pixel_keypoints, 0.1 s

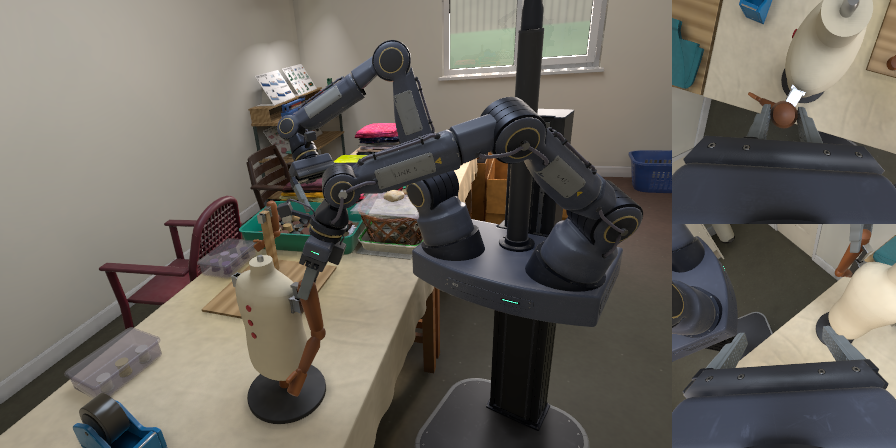R -21 -62 1139, 43 87 -26, -85 29 -43, 110. L -57 126 881, -30 88 38, 20 -33 92, 37. Base. Camera 816, -11 -91 -41

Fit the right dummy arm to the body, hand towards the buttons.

R472405500512453500469473500 L489519503474588497468604507 B500500500
